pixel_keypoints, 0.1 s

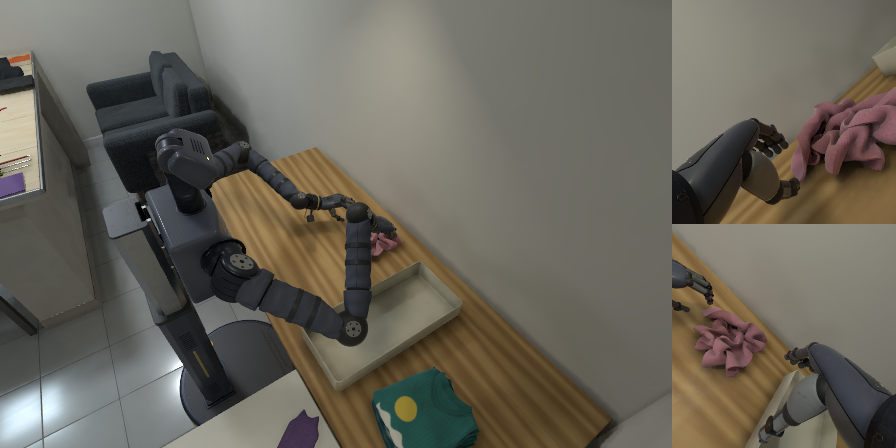R 131 57 1226, 1 72 69, 73 -47 49, 96, tips 15 -13 123, 21 106 124, 4 107 126, -13 107 122, -27 101 104. L 51 -35 1526, 56 52 64, -81 52 28, 46, tips 15 -16 124, 21 -77 125, 4 -77 126, -12 -78 122, -28 -81 110. Base. Camera 1896, 0 -72 -69

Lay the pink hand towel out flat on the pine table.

R540484500t500500501i500500500m500500500r500500500l499503498 L495463501506491499516481502t500496500i500503500m500505500r500504500l500502499 B500500500
